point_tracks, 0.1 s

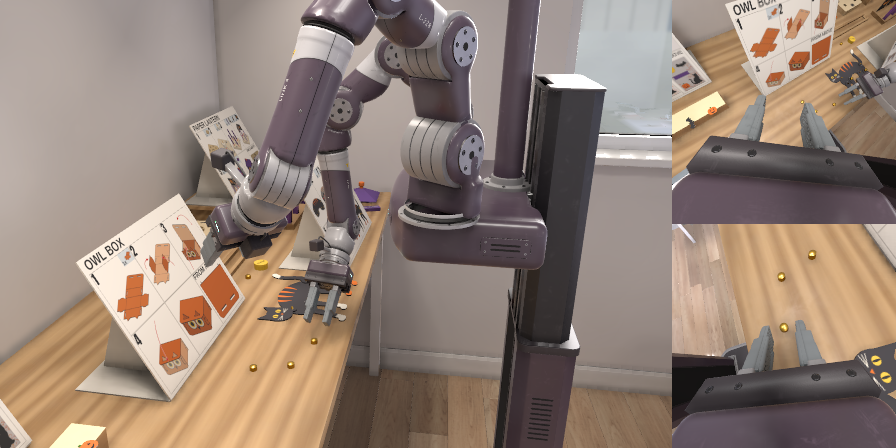R -40 202 1318, -26 88 -40, -94 -12 33, 33. L -164 40 920, -43 43 79, 81 -20 55, 50. Base. Camera 1478, 0 -94 -33
0: (331.0, 266.1, 1.367)
1: (328.1, 318.7, 1.310)
2: (305.4, 314.4, 1.327)
10: (251.7, 214.3, 0.825)
11: (246.5, 244.3, 0.939)
12: (204.4, 254.6, 0.901)
base: (0.000, 0.000, 0.000)

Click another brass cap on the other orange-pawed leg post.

0: (328.6, 274.7, 1.352)
1: (325.4, 328.2, 1.295)
2: (302.4, 323.8, 1.312)
10: (251.4, 214.4, 0.825)
11: (246.3, 244.5, 0.939)
12: (204.1, 254.8, 0.901)
